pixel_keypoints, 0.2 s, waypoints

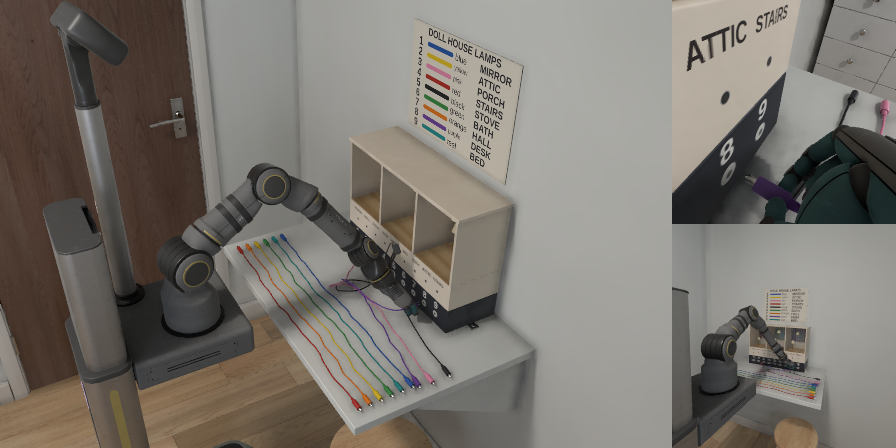R 198 225 1809, 37 52 77, 47 61 -63, 1, tips 16 29 90, 15 47 91, 5 38 53. Base. Camera 1189, 0 -84 -54

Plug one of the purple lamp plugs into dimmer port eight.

R561595501573622500576627503t501513493i503487492m500499500 B500500500
